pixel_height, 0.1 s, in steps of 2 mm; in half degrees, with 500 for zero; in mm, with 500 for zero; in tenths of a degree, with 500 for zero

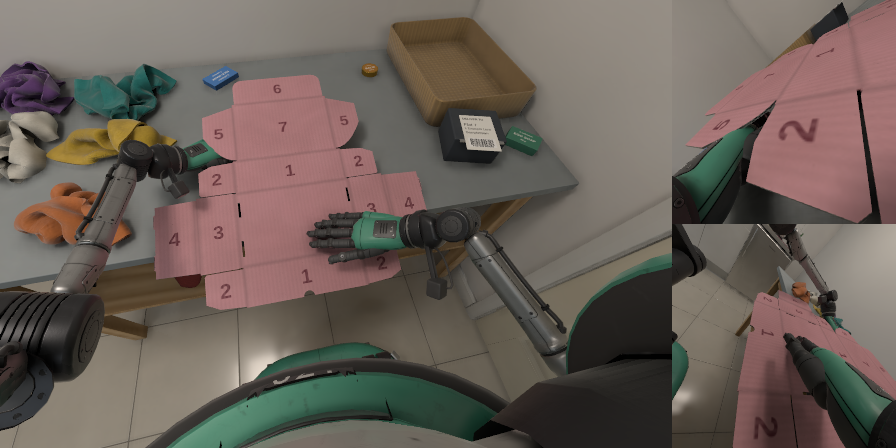R 58 528 237, -18 98 12, -97 -20 16, 30, tips 55 104 74, 27 144 96, 4 154 102, -18 143 99, -39 120 88. L -251 549 468, 22 95 22, -66 31 -68, 29, tips 56 -104 74, 27 -143 97, 5 -154 101, -17 -145 97, -39 -121 88. Base. Camera 1286, 2 86 50, 100 -2 0

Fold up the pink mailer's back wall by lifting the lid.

R353249385493516502501t500500500i500500500m500499501r500501498l499502497 L233173368500500500499t500500500i500500500m499501501r500500500l500498497 B500500500
